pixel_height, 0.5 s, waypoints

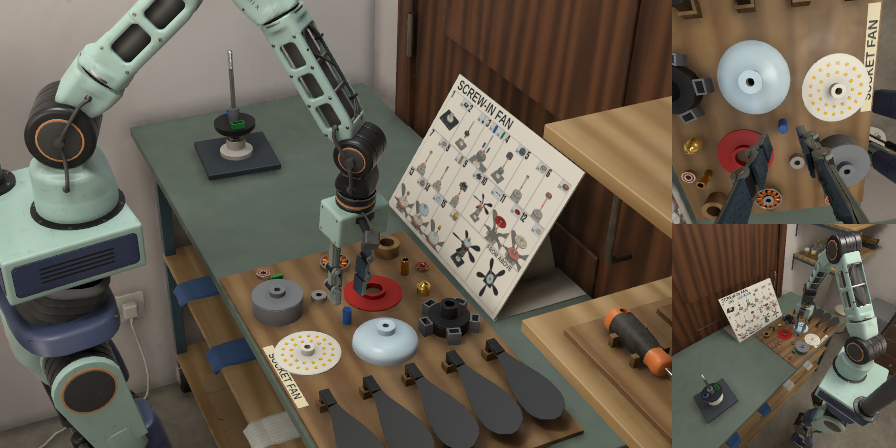R 12 1035 1398, -7 99 10, -84 -1 -54, 38. Base. Camera 1122, 0 54 84, 100 1 0

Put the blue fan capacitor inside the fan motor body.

R347304048499499499500 B500500500
